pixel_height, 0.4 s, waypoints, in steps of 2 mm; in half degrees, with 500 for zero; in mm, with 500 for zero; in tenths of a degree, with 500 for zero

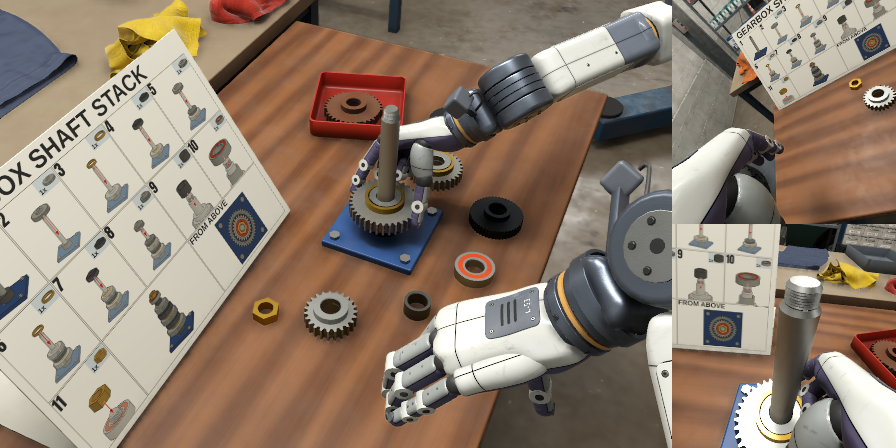R 67 645 730, -32 87 -38, -76 0 65, 62, tips 14 -6 124, 14 97 126, 6 45 63, -10 43 56, -22 41 51. L 112 507 336, 0 100 0, 99 0 -16, 96, tips 15 12 123, 21 -106 124, 4 -106 125, -13 -107 122, -28 -104 102. Base. Camera 1435, 0 69 73, 100 0 0

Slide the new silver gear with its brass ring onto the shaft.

R384202394500500500485t506549497i505456498m500500500r500500500l500500500 L471393464
